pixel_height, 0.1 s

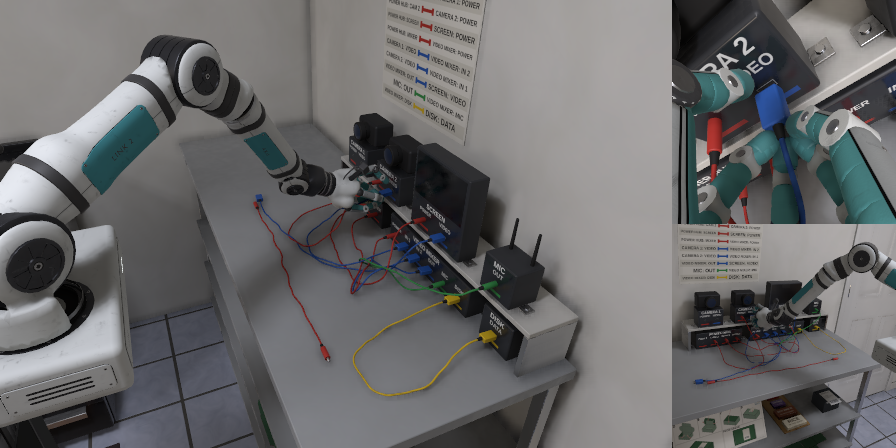R 105 610 1104, 81 42 40, -39 91 -16, 30, tips 0 -44 147, 11 0 147, 6 11 149, -7 11 148, -13 0 148. Base. Camera 755, 0 53 85, 100 0 0

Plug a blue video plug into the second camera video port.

R378193149501500499485t500501500i489499495m499496497r502496498l514499493
